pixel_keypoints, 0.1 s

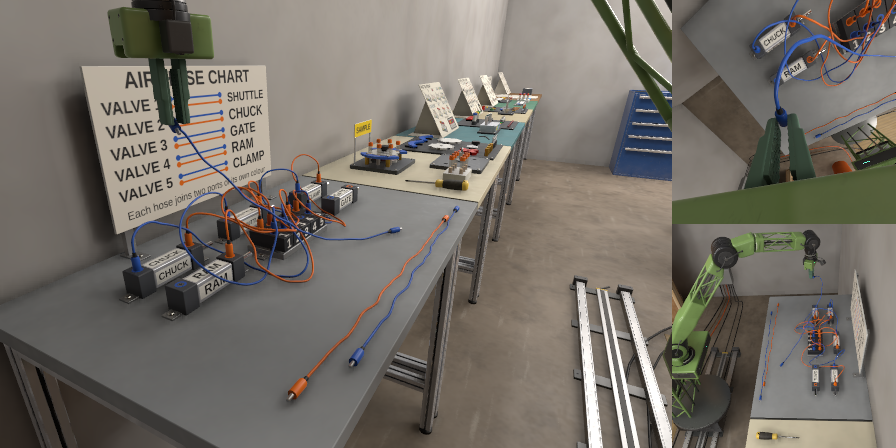R -218 -132 549, -1 93 37, 70 -26 67, 11. Base. Camera 371, 1 -93 -37

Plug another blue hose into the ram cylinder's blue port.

R330256517329393533342390522 B500500500
